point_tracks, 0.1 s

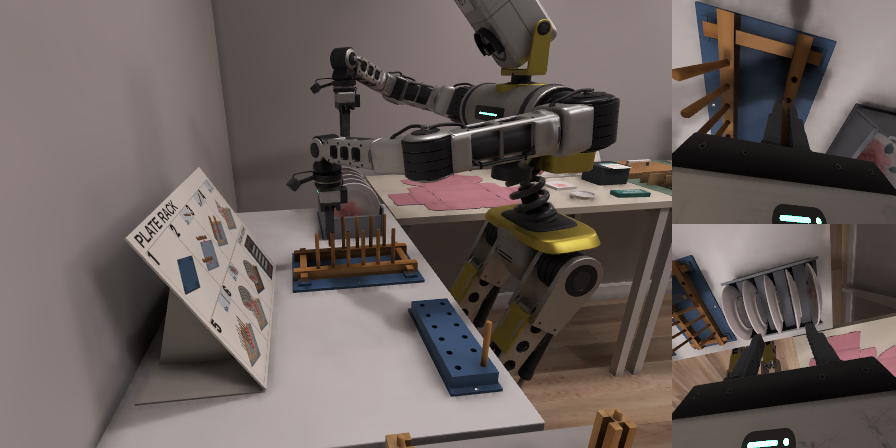R 27 -272 1190, 3 94 35, -10 -35 93, 58. L -15 21 981, 3 94 35, -10 -34 93, 8. Base. Camera 447, -3 -94 -35
0: (343.1, 91.0, 1.148)
1: (345.5, 134.6, 1.153)
2: (342.4, 131.2, 1.226)
10: (327.0, 184.6, 0.940)
11: (328.4, 229.3, 0.995)
12: (329.4, 233.3, 0.968)
base: (0.000, 0.000, 0.000)

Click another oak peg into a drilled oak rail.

0: (343.1, 91.0, 1.148)
1: (345.5, 134.6, 1.153)
2: (342.4, 131.2, 1.227)
10: (327.2, 186.6, 0.949)
11: (328.7, 231.3, 1.000)
12: (329.4, 234.3, 0.981)
